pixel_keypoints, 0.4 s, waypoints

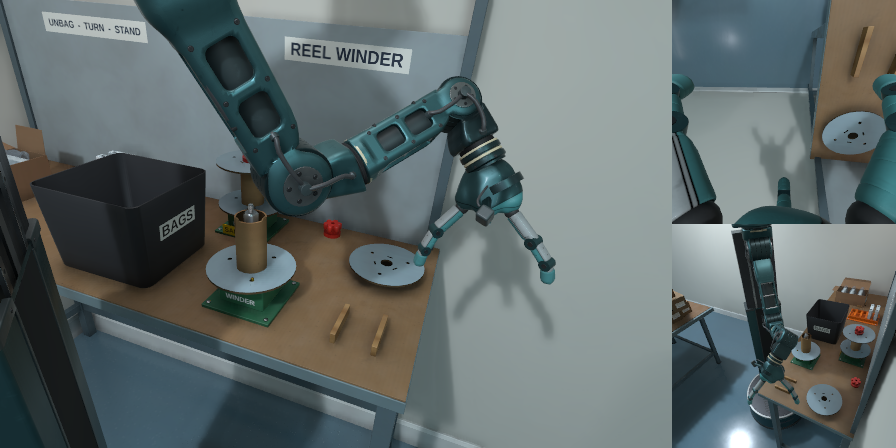R 238 50 642, 9 87 49, -62 -33 71, 148, tips 0 -105 138, 90 52 140, -89 52 140. Base. Camera 514, 8 -88 -46

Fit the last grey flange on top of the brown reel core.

R587461622641548664552533592t500500500i500500500m499501499 B500500500
